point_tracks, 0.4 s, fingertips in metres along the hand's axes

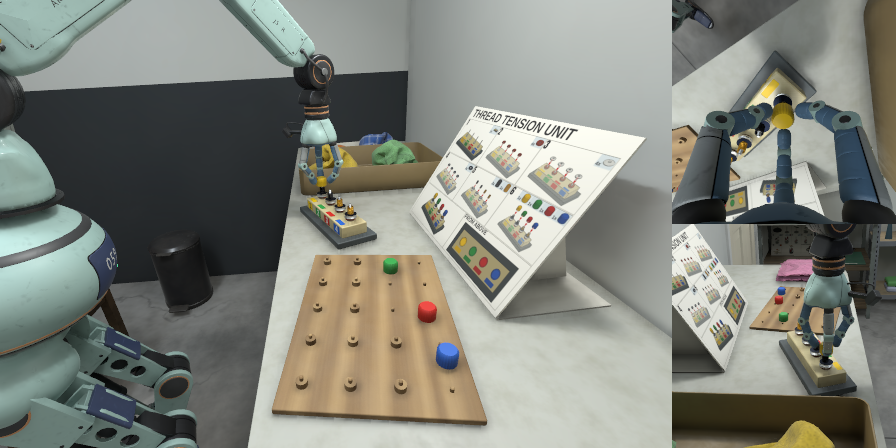R -38 -124 863, 5 90 43, 80 -30 52, 32, tips 0 -24 147, 21 12 146, -21 12 147. Camera 1118, -5 -90 -43
0: (317.0, 129.5, 0.812)
1: (312.3, 178.3, 0.850)
2: (328.4, 174.0, 0.877)
3 thumb: (0.000, -0.024, 0.147)
4 index: (0.021, 0.012, 0.146)
5 middle: (-0.021, 0.012, 0.147)

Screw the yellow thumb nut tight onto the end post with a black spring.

0: (317.3, 129.6, 0.811)
1: (320.4, 179.1, 0.840)
2: (320.7, 173.2, 0.886)
3 thumb: (0.000, -0.023, 0.147)
